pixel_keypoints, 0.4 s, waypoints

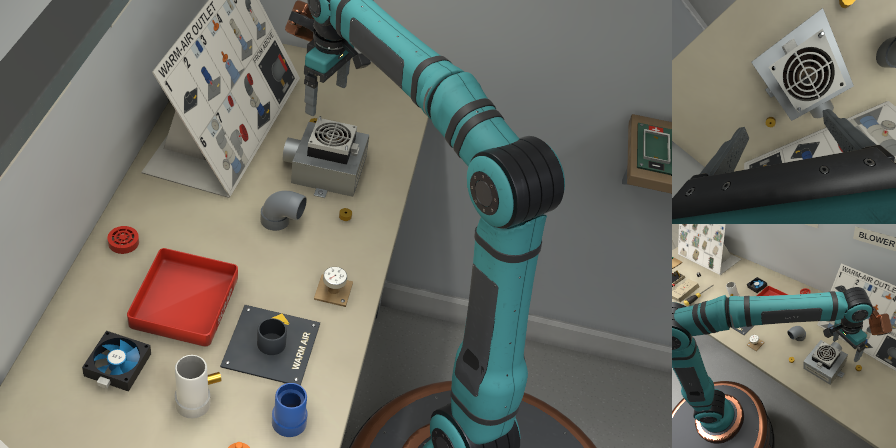R -19 -260 1916, -8 70 71, -54 57 -62, 104. Camera 1326, 8 -70 -71

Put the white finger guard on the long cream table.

R502267482504313485489369479
